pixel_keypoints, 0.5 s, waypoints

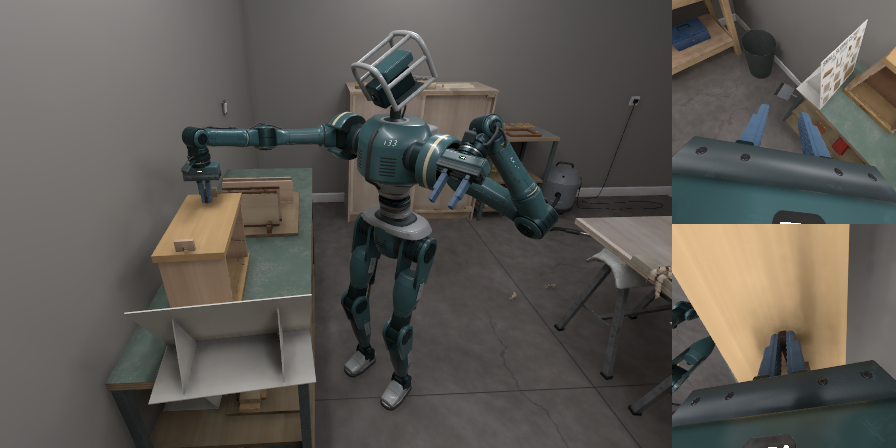R -436 -86 1236, 0 88 48, -99 5 -9, 9. L 255 -57 874, -53 85 -8, -67 -35 65, 42. Base. Camera 840, 0 -87 -49

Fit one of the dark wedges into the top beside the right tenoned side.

R365412506373462505368463506 B500500500
